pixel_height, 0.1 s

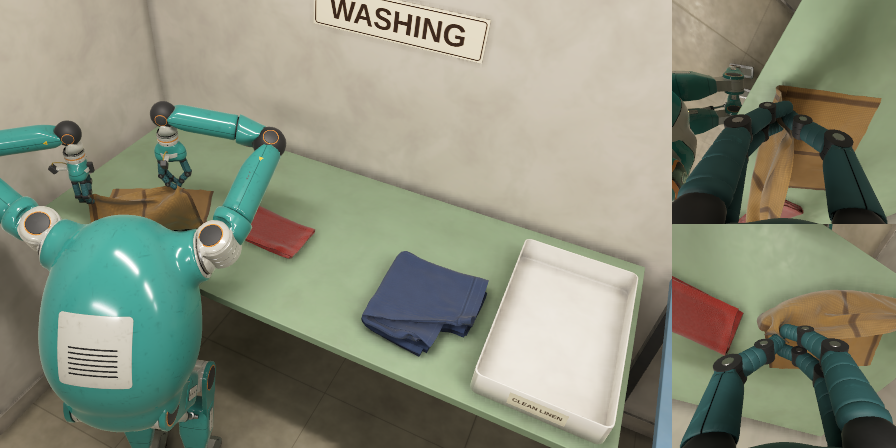R -442 1097 1426, 1 100 0, -100 1 -2, 0, tips 0 -7 144, 12 4 146, -12 -2 145. L -723 1172 1431, 1 100 -1, -9 1 100, 0, tips 0 6 144, 12 1 145, -12 -6 146. Base. Camera 1297, 2 66 75, 100 -3 0

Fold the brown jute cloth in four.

R177178198500500500501t500516491i500485493m500490494 L088195124t500483490i500511493m500513494 B500500500
